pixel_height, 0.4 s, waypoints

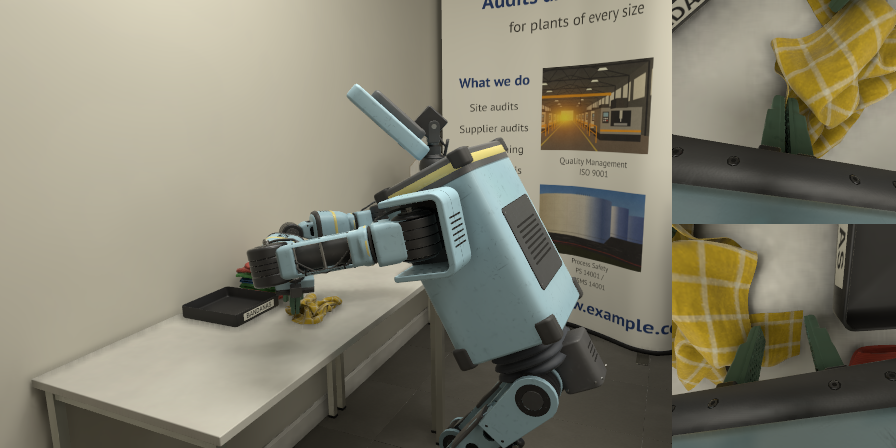R -162 587 1787, -1 100 -7, -93 2 37, 42. L -147 580 1662, -6 94 34, 98 0 17, 2. Base. Camera 616, -1 19 98, 100 4 0

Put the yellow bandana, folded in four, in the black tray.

R294302015502507499500 L294308036500500500503
